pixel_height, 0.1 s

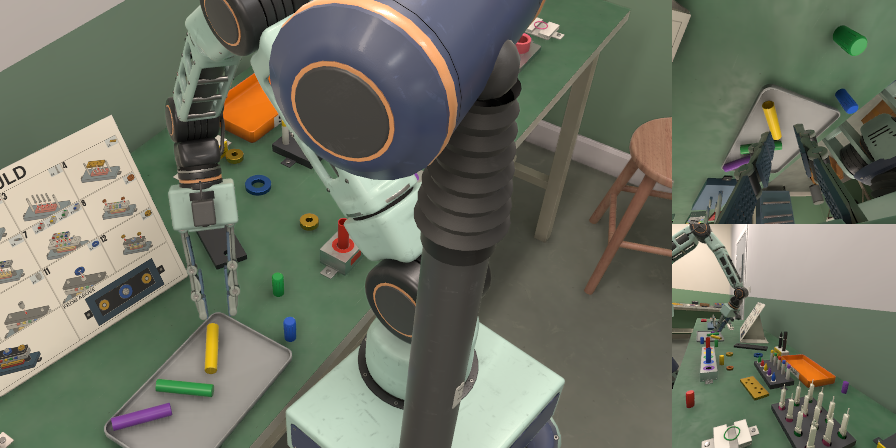R -173 972 814, 11 83 -54, 99 -2 17, 31. Base. Camera 1051, 1 70 71, 100 -1 0

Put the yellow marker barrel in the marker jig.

R207315067502507502500 B500500500
